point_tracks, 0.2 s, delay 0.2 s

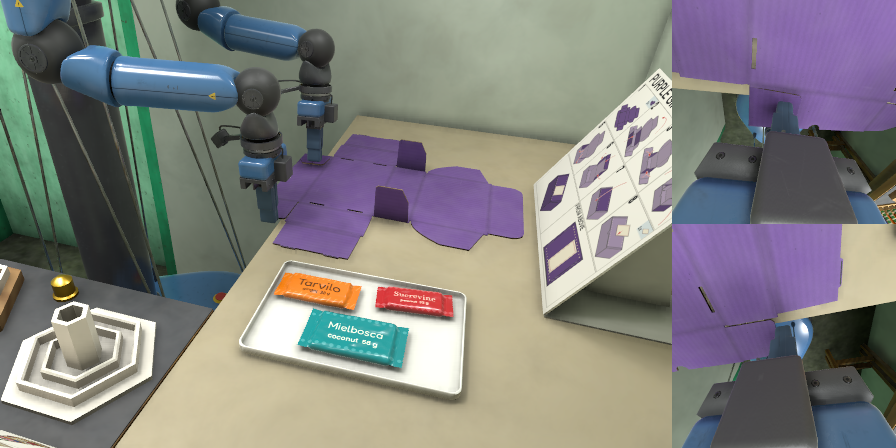R -121 -17 897, 2 85 52, -29 51 -81, 0. L -47 -151 1097, -3 92 40, -28 37 -88, 0. Base. Camera 483, 4 -84 -54
0: (262.0, 152.0, 0.834)
1: (270.4, 210.9, 0.905)
2: (265.9, 216.4, 0.889)
10: (314.5, 99.1, 1.049)
11: (312.2, 155.5, 1.088)
12: (315.1, 153.3, 1.106)
base: (0.000, 0.000, 0.000)

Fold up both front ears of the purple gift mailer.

0: (263.2, 144.6, 0.833)
1: (271.5, 203.9, 0.905)
2: (267.0, 209.3, 0.889)
10: (314.6, 101.1, 1.051)
11: (312.3, 157.4, 1.090)
12: (315.2, 155.1, 1.107)
base: (0.000, 0.000, -0.001)
